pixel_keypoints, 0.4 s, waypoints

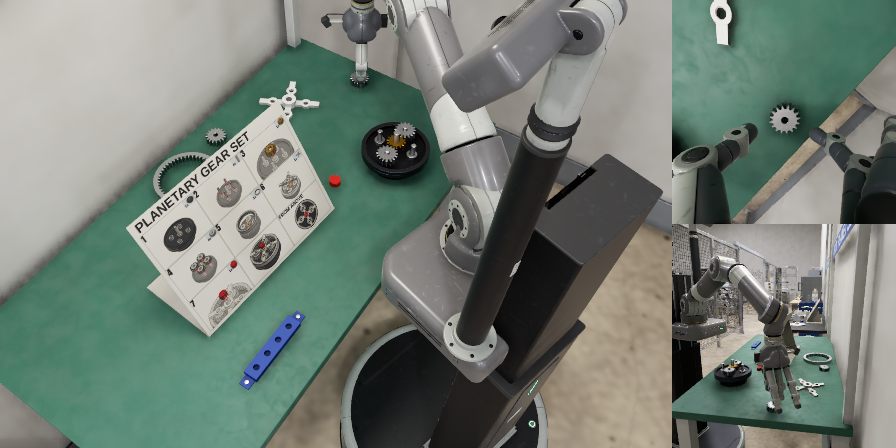R 67 -434 1694, 1 58 81, 2 -81 58, 70, tips 0 -48 176, 30 125 157, 0 46 178, -30 122 159. Base. Camera 1199, -1 -58 -82

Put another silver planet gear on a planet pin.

R525206502524276503523246500t500504500i500500500m500495500r500503498 B500500500
